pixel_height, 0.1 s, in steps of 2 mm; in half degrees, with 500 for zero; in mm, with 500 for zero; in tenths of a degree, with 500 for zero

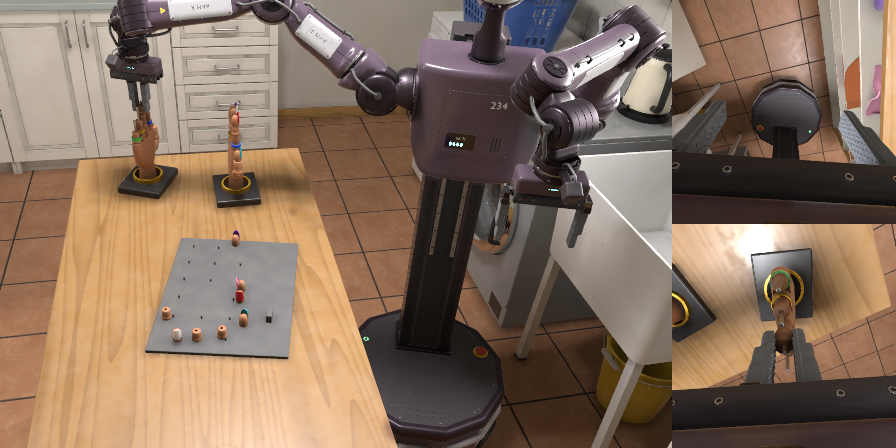R -427 732 1443, 0 100 0, -98 0 18, 16. L 371 645 876, 0 100 0, -99 0 11, 110. Base. Camera 1829, 3 59 81, 100 -6 0

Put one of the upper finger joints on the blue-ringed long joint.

R140105548500500500484 L534234592500500500500 B500500500
